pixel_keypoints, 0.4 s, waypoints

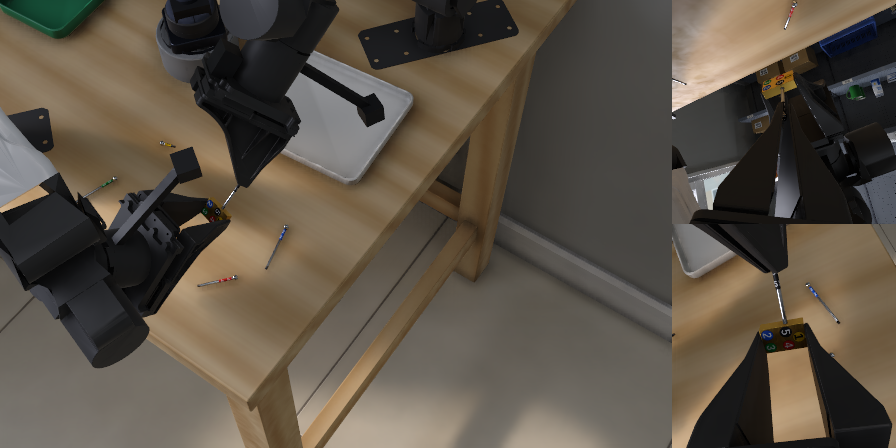R -129 -9 939, 52 -9 85, 67 66 -35, 30. L -90 -50 924, -54 76 37, 25 56 -79, 4. Camera 1676, -3 -53 -85

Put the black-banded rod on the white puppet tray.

R292500500363467498387504502 L474281503418433511404416493
